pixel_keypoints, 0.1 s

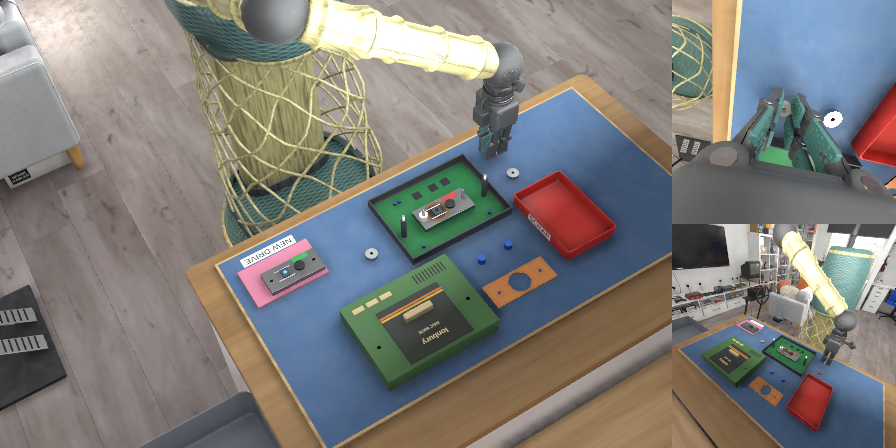R 339 -169 1849, 8 61 79, 48 67 -57, 13. Camera 1429, -9 -61 -79

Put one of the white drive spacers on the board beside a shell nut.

R658327505651381504659392506
